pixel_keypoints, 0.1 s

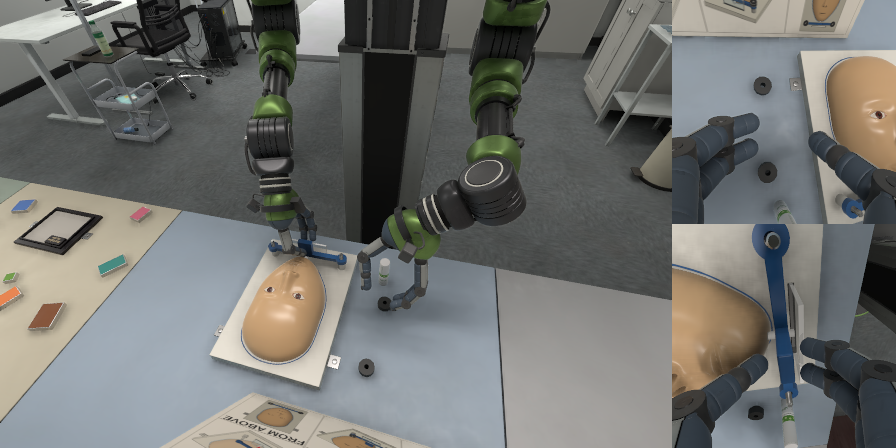R -70 42 711, 31 66 68, 26 -75 61, 26, tips 0 -22 146, 12 22 147, -12 20 146. L 80 115 554, -34 86 39, -87 -44 22, 40, tips 0 29 145, 12 -28 146, -12 -28 146. Base. Camera 1425, -5 -69 -72

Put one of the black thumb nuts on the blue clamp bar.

R443469497463540495471512500t500496500i500503499m500504500 L574512504528587502562614501t500502500i500498500m500500500
